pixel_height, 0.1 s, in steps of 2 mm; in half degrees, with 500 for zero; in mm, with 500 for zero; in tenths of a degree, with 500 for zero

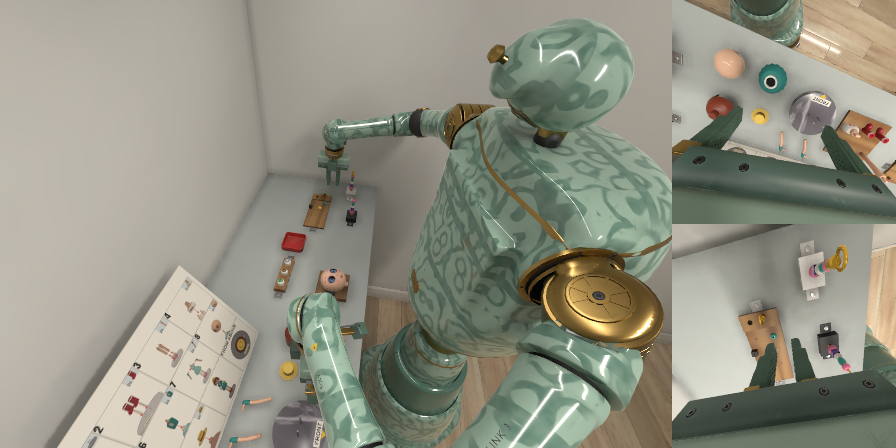R 25 711 965, 1 100 -1, 99 -1 -15, 22. L -10 670 252, 1 100 0, -1 0 -100, 110. Base. Camera 1675, 4 70 72, 100 -5 0

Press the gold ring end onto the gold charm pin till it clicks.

R326182470501500501500 L314367503 B500500500
